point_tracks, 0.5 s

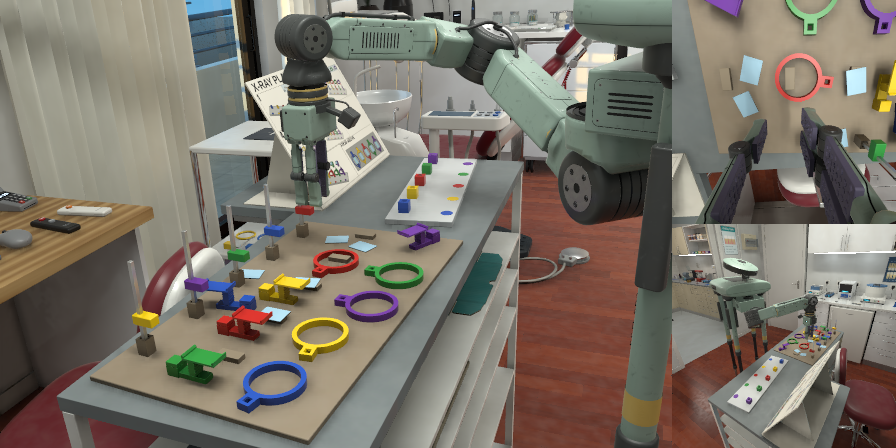R -34 -56 1083, 7 93 37, -47 36 -81, 36. Base. Camera 468, -7 -93 -37
0: (309.0, 118.0, 1.038)
1: (322.8, 184.0, 1.105)
2: (306.3, 194.7, 1.060)
base: (0.000, 0.000, 0.000)

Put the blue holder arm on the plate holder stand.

0: (261.6, 133.7, 1.040)
1: (277.5, 198.7, 1.107)
2: (259.5, 209.9, 1.062)
